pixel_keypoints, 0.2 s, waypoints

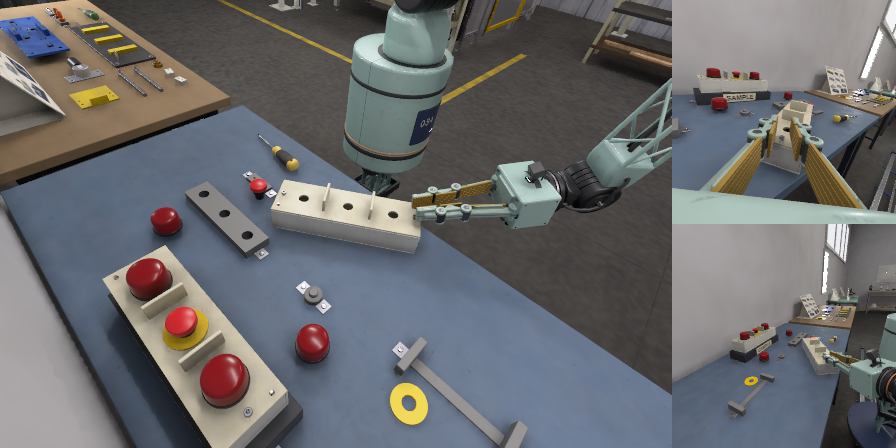R 187 -36 696, -99 12 2, -8 -74 67, 25. Base. Camera 569, 8 -67 -74

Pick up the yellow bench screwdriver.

R651445465596468465589446466
